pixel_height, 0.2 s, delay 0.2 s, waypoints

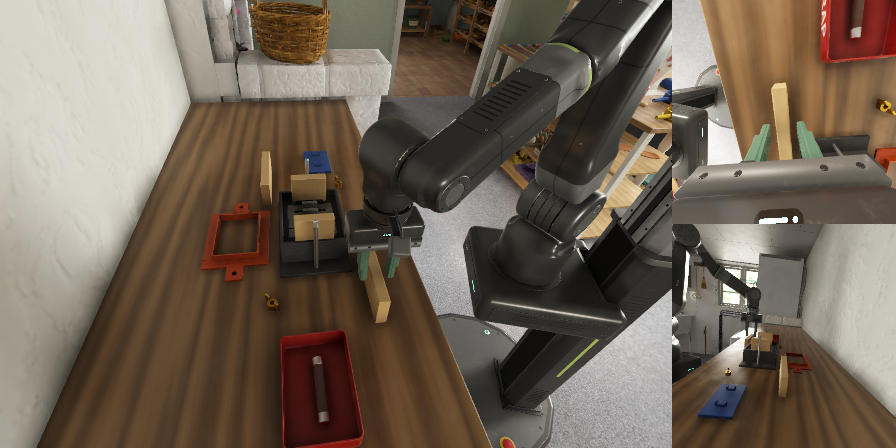R 83 435 371, 0 100 0, -99 0 -14, 36. Base. Camera 502, 2 67 75, 100 -3 0

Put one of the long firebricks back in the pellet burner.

R374276049501500499500 B500500500
